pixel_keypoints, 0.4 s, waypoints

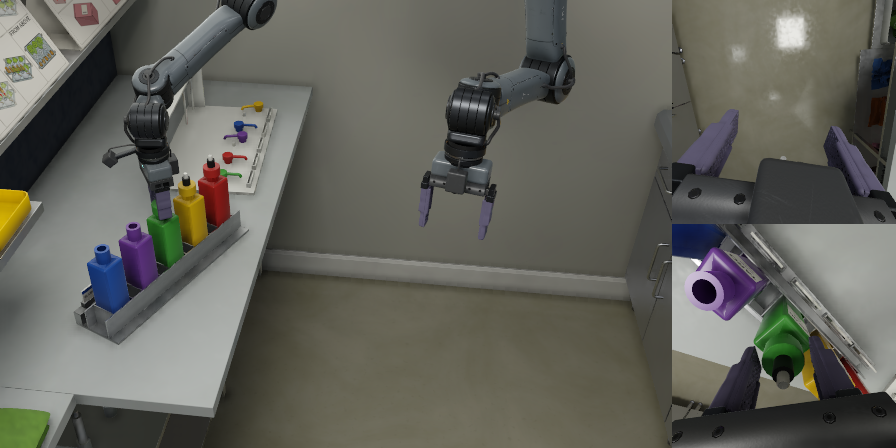R -377 -40 1700, -1 80 60, -43 -55 72, 52. L 205 0 1382, -7 89 46, -94 -21 27, 94. Base. Camera 1183, 1 -80 -60

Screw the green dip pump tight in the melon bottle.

R318400500328477508323465492 L625404500 B500500500
